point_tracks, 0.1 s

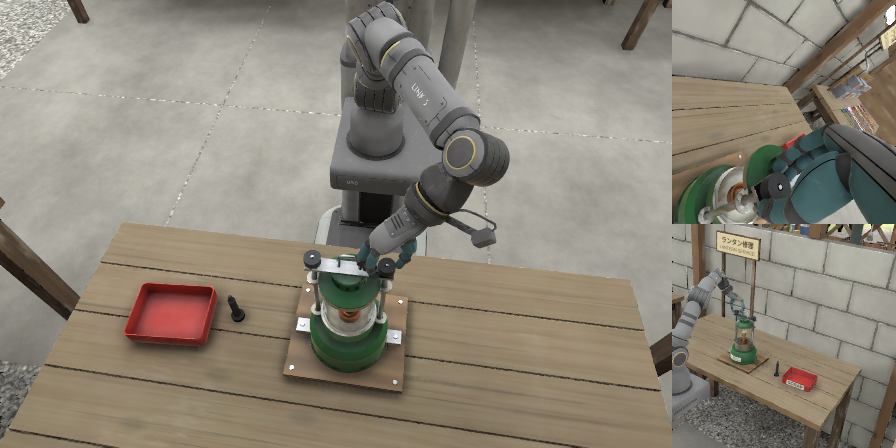R 77 66 671, 2 60 80, -96 23 -15, 27, tips 11 18 104, 18 58 106, 3 57 106. Base. Camera 868, -2 -60 -80
0: (392.2, 218.3, 0.575)
1: (400.3, 262.8, 0.674)
2: (370.8, 270.4, 0.667)
3: (0.011, 0.018, 0.104)
4: (0.018, 0.058, 0.106)
5: (0.003, 0.057, 0.106)
base: (0.000, 0.000, 0.000)

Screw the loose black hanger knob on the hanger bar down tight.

0: (393.5, 217.3, 0.576)
1: (397.2, 254.1, 0.684)
2: (376.0, 277.4, 0.660)
3: (0.012, 0.015, 0.104)
4: (0.018, 0.062, 0.106)
5: (0.003, 0.062, 0.106)
